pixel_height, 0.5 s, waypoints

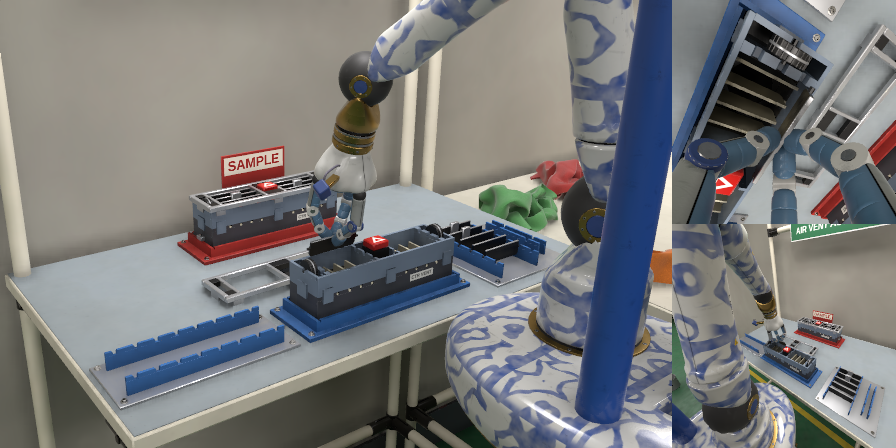R 5 437 1077, -16 97 17, -58 -23 78, 2, tips 0 -12 147, 6 4 147, -7 4 147. Base. Camera 563, 1 37 93, 100 -2 0

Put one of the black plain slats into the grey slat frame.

R333244104497498501498t500504498i496497498m504498498 B500500500
